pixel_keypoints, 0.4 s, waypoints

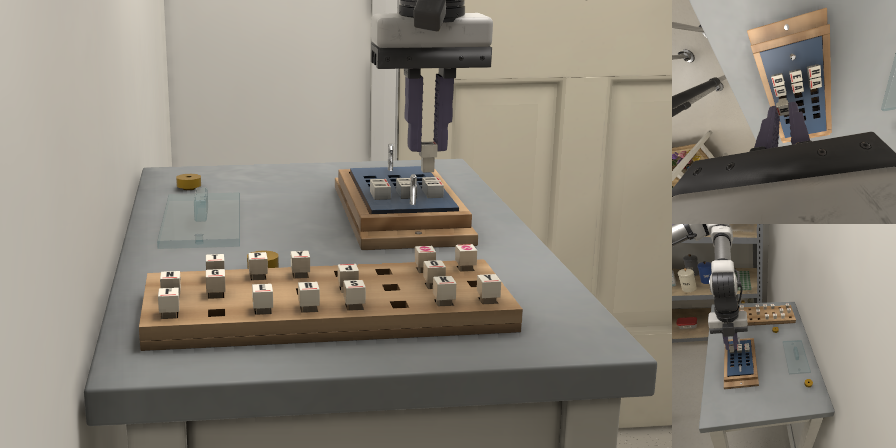R 92 -86 1035, -1 95 30, -99 3 -11, 15. Base. Camera 1168, 0 -95 -30

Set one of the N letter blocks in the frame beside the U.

R595196502600377502581377503 B500500500
